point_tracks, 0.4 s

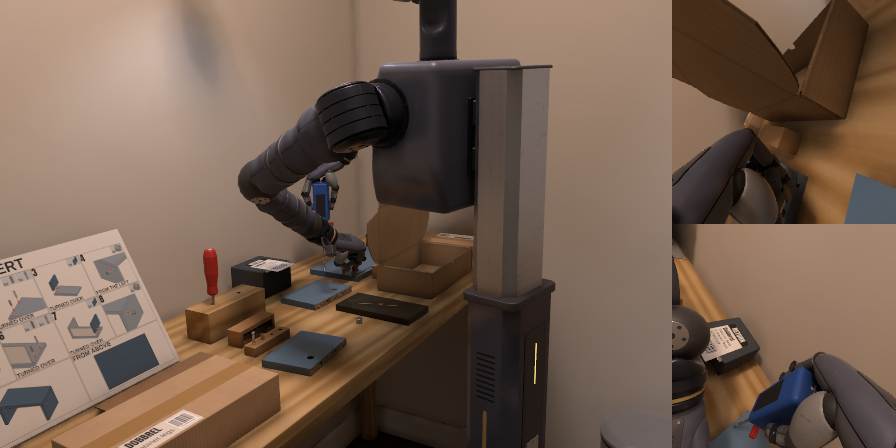R -41 -52 1815, 2 98 19, -99 0 12, 35, tips 15 20 124, 25 71 125, 6 71 126, -10 43 56, -22 41 51. L 51 131 1797, 10 80 59, -92 31 -25, 0, tips 21 -43 80, 18 -43 123, 6 -44 74, -10 -41 66, -22 -39 60. Base. Camera 569, -4 -97 -23
0: (319.1, 161.0, 1.791)
1: (330.1, 204.2, 1.811)
2: (310.4, 204.2, 1.818)
3: (0.015, 0.020, 0.124)
4: (0.025, 0.071, 0.125)
5: (0.006, 0.071, 0.126)
6: (-0.010, 0.043, 0.056)
7: (-0.022, 0.041, 0.051)
10: (349.5, 236.2, 1.725)
11: (350.1, 271.6, 1.794)
12: (356.8, 269.3, 1.799)
13: (0.021, -0.043, 0.080)
14: (0.018, -0.043, 0.123)
15: (0.006, -0.044, 0.074)
16: (-0.010, -0.041, 0.066)
17: (-0.022, -0.039, 0.060)
base: (0.000, 0.000, 0.000)

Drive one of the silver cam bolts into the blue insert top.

0: (319.4, 162.3, 1.794)
1: (327.9, 205.4, 1.815)
2: (313.3, 205.4, 1.820)
3: (0.018, 0.061, 0.108)
4: (0.021, 0.049, 0.119)
5: (0.005, 0.051, 0.118)
6: (-0.010, 0.043, 0.055)
7: (-0.021, 0.041, 0.051)
10: (349.7, 237.9, 1.728)
11: (350.3, 273.4, 1.796)
12: (356.9, 271.0, 1.801)
13: (0.021, -0.044, 0.080)
14: (0.016, -0.052, 0.125)
16: (-0.010, -0.040, 0.066)
